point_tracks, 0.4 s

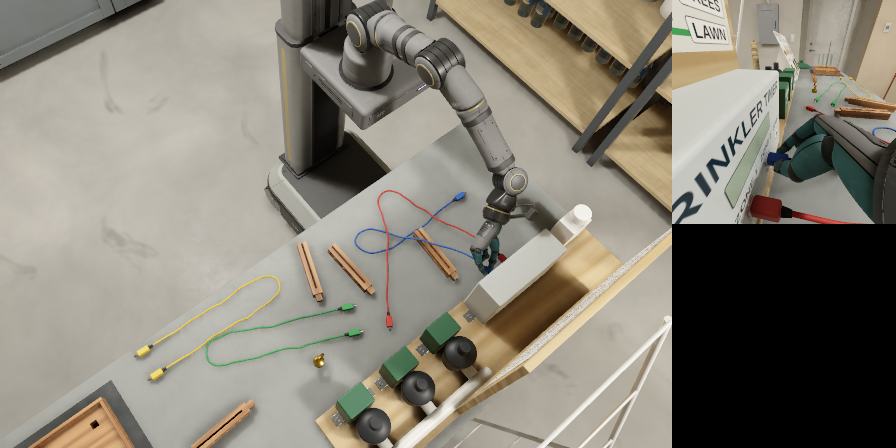R 365 107 1390, 28 87 40, -89 39 -23, 0, tips 7 33 103, 13 53 105, 6 38 52. Base. Camera 1350, 4 -43 -90
0: (479.3, 223.7, 1.343)
1: (492.0, 266.0, 1.393)
2: (485.1, 269.5, 1.388)
3: (0.007, 0.033, 0.103)
4: (0.013, 0.053, 0.105)
5: (0.006, 0.038, 0.052)
base: (0.000, 0.000, 0.000)

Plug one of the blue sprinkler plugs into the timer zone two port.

0: (478.0, 222.9, 1.344)
1: (490.9, 265.2, 1.394)
2: (483.9, 268.6, 1.389)
3: (0.013, 0.052, 0.095)
4: (0.017, 0.031, 0.097)
